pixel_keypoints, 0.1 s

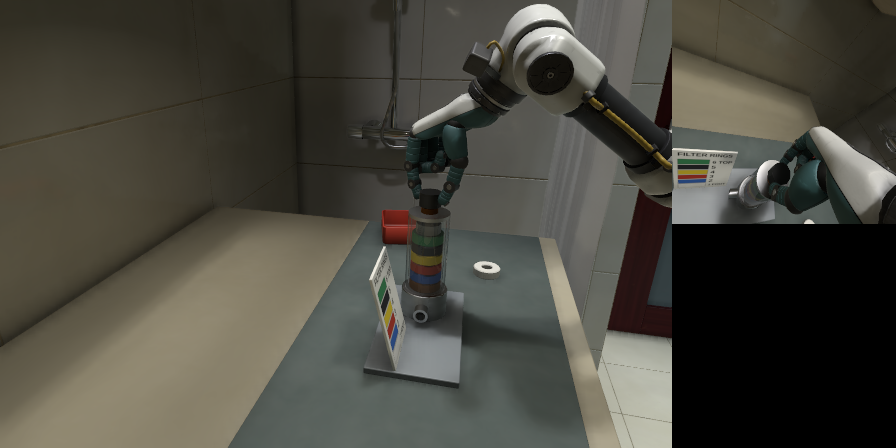R 130 -44 673, -7 96 28, -73 -24 64, 14, tips 16 26 124, 15 66 126, 7 43 68, -10 41 61, -21 41 55. Base. Camera 410, -1 -93 -37

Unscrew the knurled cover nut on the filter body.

R600316506600452514586450489t499510497i502488496m500500498r500500498l500500499 B500500500
